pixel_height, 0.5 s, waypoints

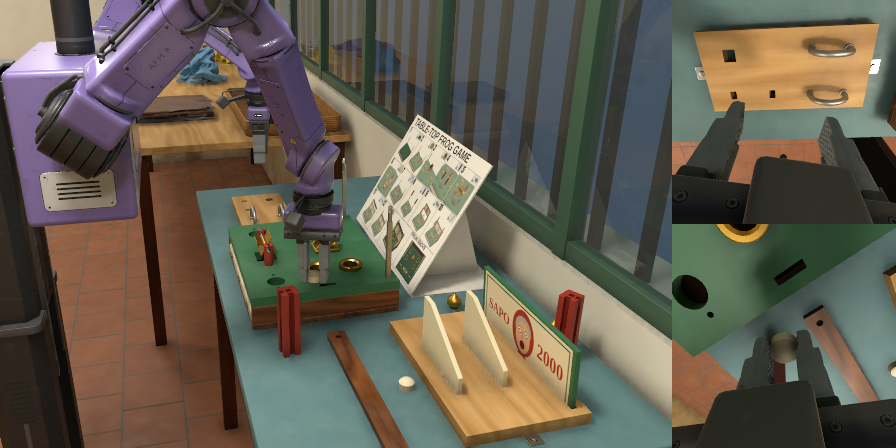R -35 536 1065, 1 100 -1, 99 -1 -13, 24. L -181 481 1604, -1 100 0, 4 0 -100, 69. Base. Camera 653, 0 38 92, 100 0 0

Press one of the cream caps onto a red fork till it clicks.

R275233142501463501476 L260153172500500500500 B499500500
